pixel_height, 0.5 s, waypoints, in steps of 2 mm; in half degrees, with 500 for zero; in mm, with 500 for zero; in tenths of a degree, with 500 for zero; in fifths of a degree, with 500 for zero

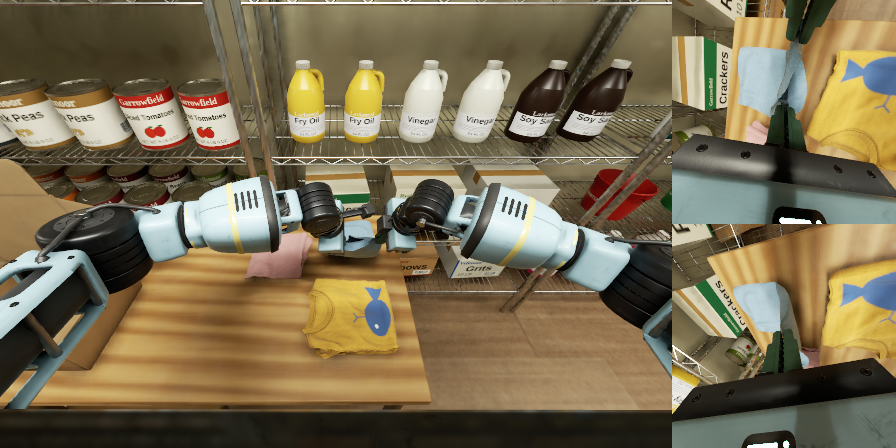R 112 479 444, -26 87 42, 0 43 -90, 3. L 13 482 441, 23 88 43, -1 44 -90, 2. Base. Head 0 44. Camera 1439, 0 69 72, 100 0 0

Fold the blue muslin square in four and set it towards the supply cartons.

R380240478499500500497 L340242477498500500498 B500500500 E500500
